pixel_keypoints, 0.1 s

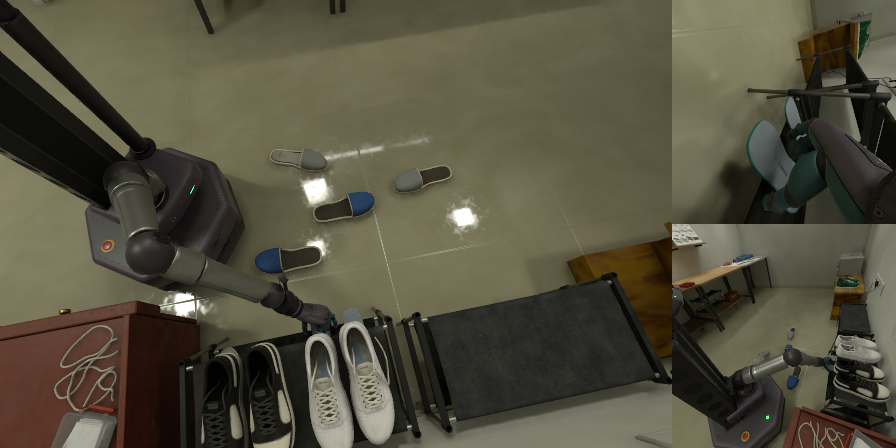R -51 352 1077, 15 83 54, 98 -20 4, 60, tips 14 -4 124, 15 98 125, 6 44 74, -10 40 66, -21 39 60. Base. Camera 1308, -3 -36 -93

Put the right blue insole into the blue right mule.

R477616502473656503494649502t501508501i500492501m500500498r500500498l500500498 B500500500
